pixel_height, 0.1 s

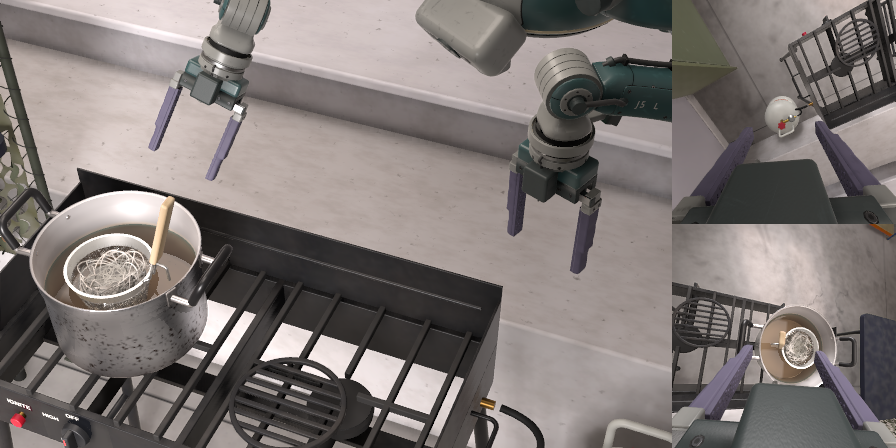R -247 1007 1206, -43 85 -30, -87 -31 38, 80. L 215 922 930, 0 100 0, -71 0 71, 80. Camera 1375, -2 69 72, 100 3 0

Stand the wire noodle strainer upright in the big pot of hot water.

R186149378500500500500 L546242452
